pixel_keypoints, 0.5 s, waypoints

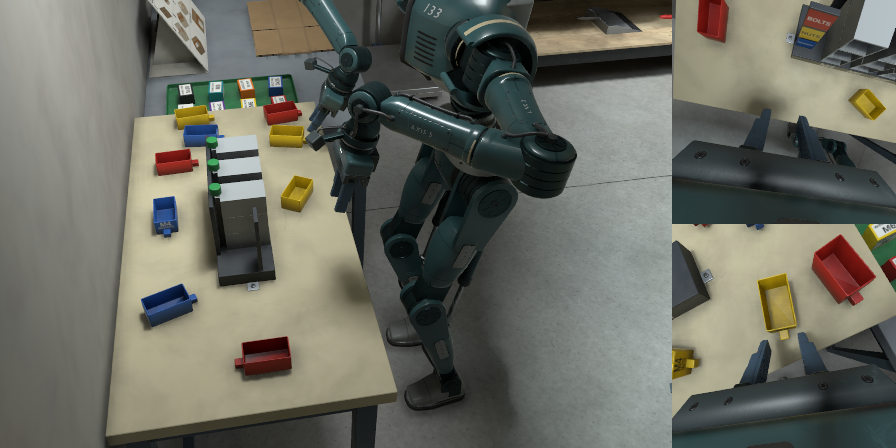R -57 -257 1684, -49 62 61, 7 -67 74, 39. L 6 -48 1246, -25 75 61, -17 -65 74, 36. Base. Camera 1875, 0 -74 -67

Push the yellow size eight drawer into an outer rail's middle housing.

R495321517472381517474361517 B500500500
